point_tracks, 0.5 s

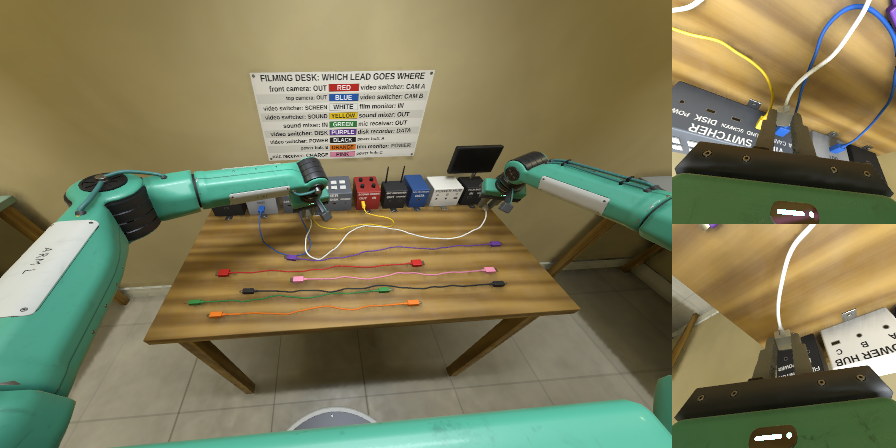R 527 -69 787, 11 38 92, -97 -17 19, 20. L -95 -39 753, -16 40 90, -92 27 -28, 20. Base. Head -4 43. Camera 562, 0 -73 -69
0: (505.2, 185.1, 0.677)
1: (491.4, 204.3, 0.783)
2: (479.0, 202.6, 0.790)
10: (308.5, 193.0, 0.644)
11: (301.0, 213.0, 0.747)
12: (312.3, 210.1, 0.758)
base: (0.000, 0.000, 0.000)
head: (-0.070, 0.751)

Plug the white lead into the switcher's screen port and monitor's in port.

0: (501.0, 183.3, 0.702)
1: (480.7, 201.0, 0.813)
2: (475.2, 201.2, 0.813)
10: (323.2, 190.7, 0.673)
11: (320.6, 208.3, 0.783)
12: (326.3, 207.9, 0.785)
